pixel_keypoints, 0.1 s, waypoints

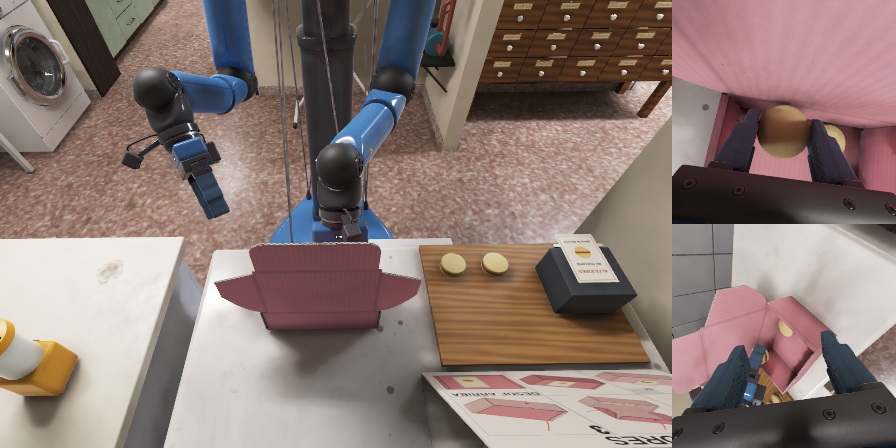R -218 -25 642, 39 91 17, -45 2 89, 75. L 9 118 646, 2 96 27, -100 2 0, 51. Base. Camera 673, -1 -63 -77

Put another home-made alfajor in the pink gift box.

R350386500384476499377480500 L503529568488617564521615564 B500500500
